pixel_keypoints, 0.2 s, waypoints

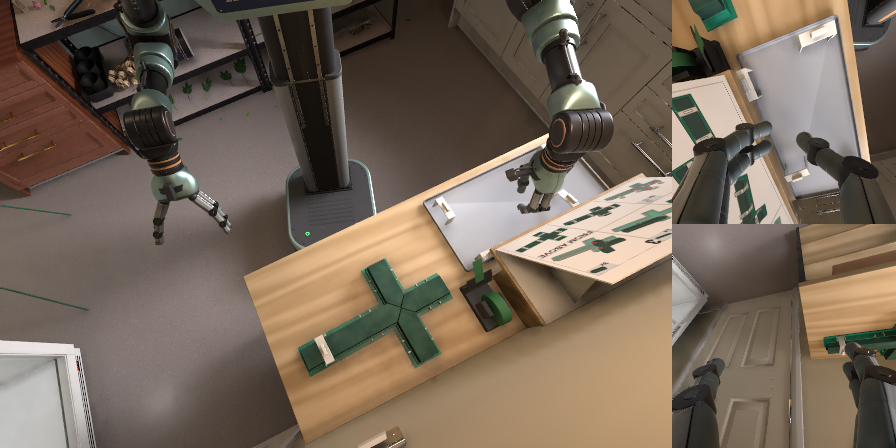R -315 17 768, 12 84 52, 98 -20 9, 126, tips 0 -75 146, 12 74 147, -12 74 147. L 434 -62 799, 10 40 91, -6 -91 40, 26, tips 0 22 145, 12 -21 146, -12 -21 146. Base. Camera 943, -7 -36 -93

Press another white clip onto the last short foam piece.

R338437500324520500391500500i500500500m500500500 L710416500684443502689473498t500500500i500500500m500500500 B497503531
